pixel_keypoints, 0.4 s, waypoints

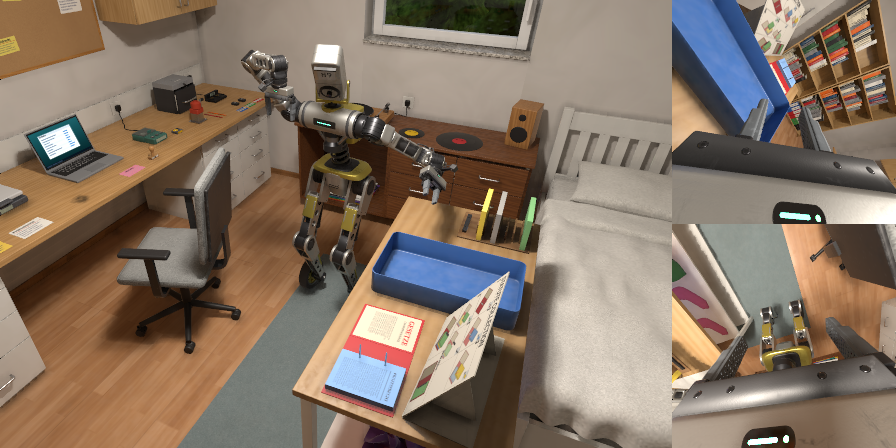R -230 -454 1947, -1 83 56, -86 -29 42, 110. L 359 -103 1785, -24 73 -63, -70 -59 -41, 44. Base. Camera 1138, 1 -83 -56

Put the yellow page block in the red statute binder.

R443293500 L629405508615437527630447517
